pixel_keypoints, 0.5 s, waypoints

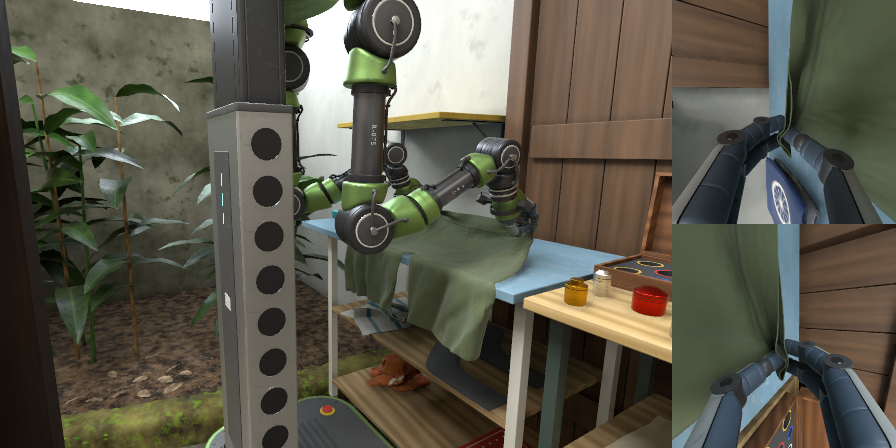R 481 1 1019, 68 40 61, 40 -90 15, 0, tips 0 -7 146, 12 6 147, -12 4 147. L 316 -50 1307, 80 44 41, -47 88 -3, 0, tips 0 6 147, 12 -6 148, -12 -7 148. Base. Camera 1073, 0 -98 -18

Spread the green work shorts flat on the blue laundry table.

R685469540702510532705500532t500527484i500479489m500478488 L586449524608483524611476525t500470482i500522488m500522488 B500500500
